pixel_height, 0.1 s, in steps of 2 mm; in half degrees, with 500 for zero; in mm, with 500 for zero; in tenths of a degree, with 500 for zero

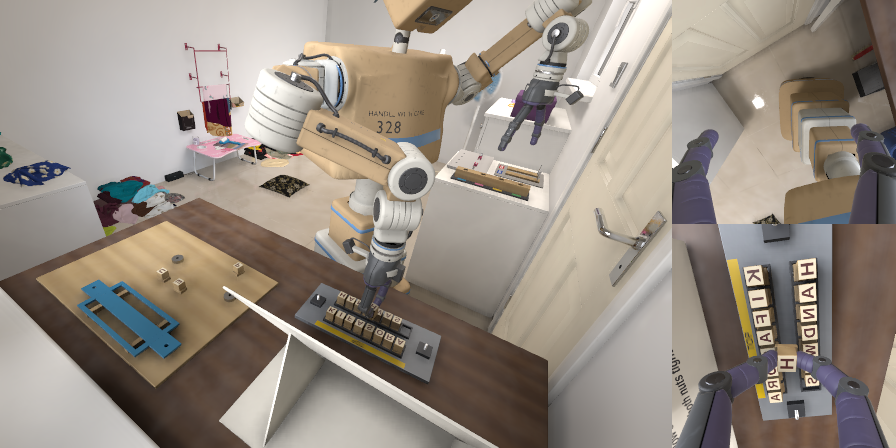R 123 480 442, -1 100 1, 59 0 81, 11, tips 0 -11 145, 0 16 146. L 491 202 775, 0 100 0, -84 0 -54, 126, tips 0 75 146, 0 -74 147. Base. Camera 1292, 5 54 84, 100 -10 0

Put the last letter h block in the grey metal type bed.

R398311405500488499489t500528483i500458472 L519142545 B500500500
